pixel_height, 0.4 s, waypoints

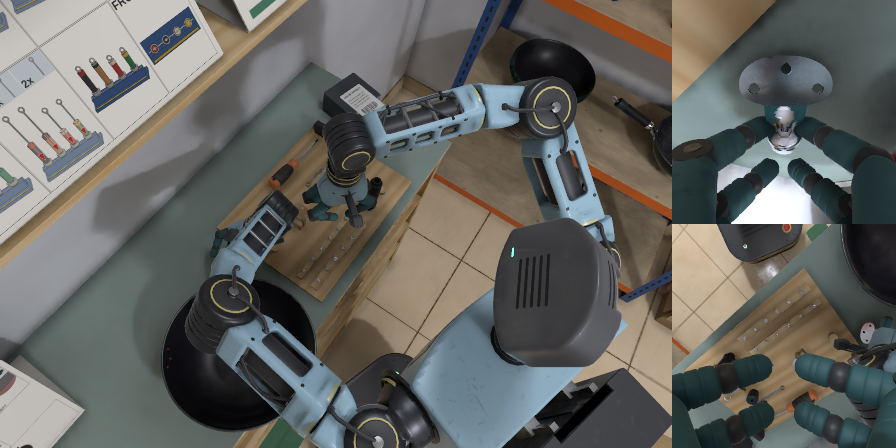R 74 802 447, 2 100 3, -96 2 -28, 13, tips 19 -15 109, 19 15 109, -19 15 109, -19 -15 109. L -171 1036 440, -58 80 -14, 25 1 -97, 16, tips 18 17 132, 19 -16 131, -19 -11 131, -19 11 131. Base. Camera 1090, 8 88 46, 100 -9 0

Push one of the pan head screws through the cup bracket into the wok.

R355213164507557499499t500500500i500500500m500500500r500500500 L221257054500500500485t499497499i500507498m500500500r500500500 B500500500
